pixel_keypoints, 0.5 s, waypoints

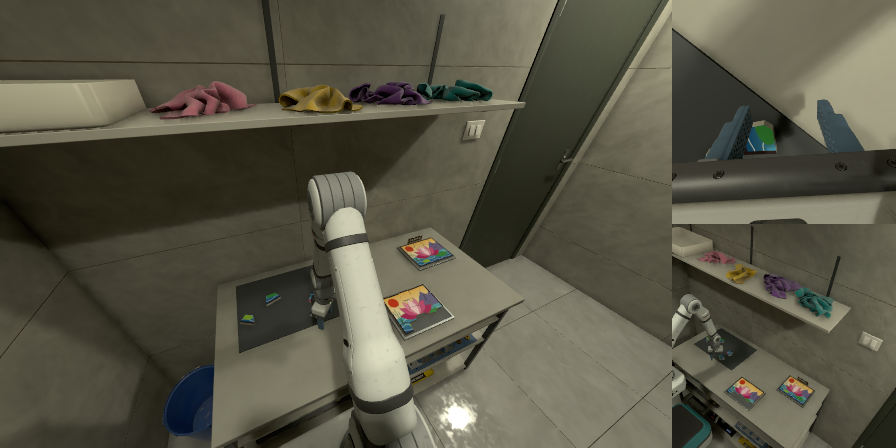R -40 353 842, 1 83 56, -36 53 -77, 62. Base. Camera 824, 0 -83 -56

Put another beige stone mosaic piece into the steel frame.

R431604511445625499426644522 B500500500
